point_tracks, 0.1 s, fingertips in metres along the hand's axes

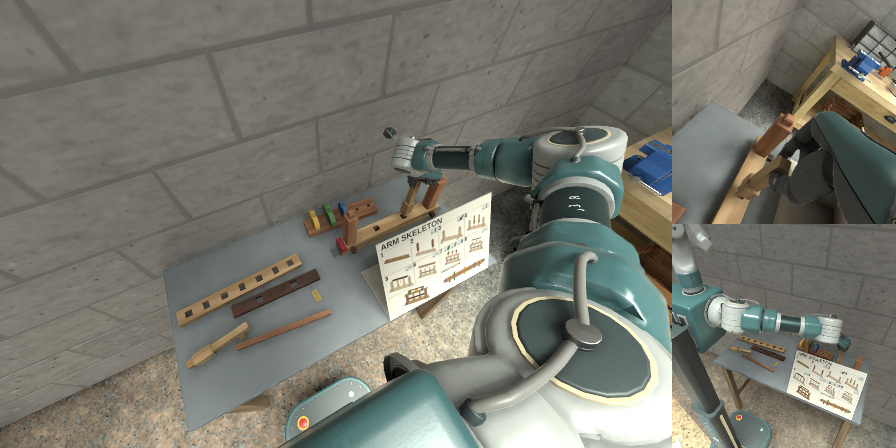R 254 -133 849, -1 43 90, 89 -40 20, 7, tips 15 30 125, 16 59 126, 7 45 63, -10 43 56, -22 41 51. Base. Head -27 56. Camera 867, 0 -56 -83
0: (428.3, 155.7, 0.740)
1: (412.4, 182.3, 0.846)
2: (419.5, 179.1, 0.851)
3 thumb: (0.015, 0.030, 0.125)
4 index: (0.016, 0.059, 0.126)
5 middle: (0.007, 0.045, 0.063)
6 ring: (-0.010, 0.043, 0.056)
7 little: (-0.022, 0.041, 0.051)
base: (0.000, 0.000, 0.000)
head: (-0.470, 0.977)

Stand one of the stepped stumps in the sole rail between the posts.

0: (427.8, 158.1, 0.746)
1: (412.9, 183.8, 0.852)
2: (418.2, 181.5, 0.856)
3 thumb: (0.017, 0.049, 0.119)
4 index: (0.019, 0.040, 0.119)
6 ring: (-0.010, 0.043, 0.057)
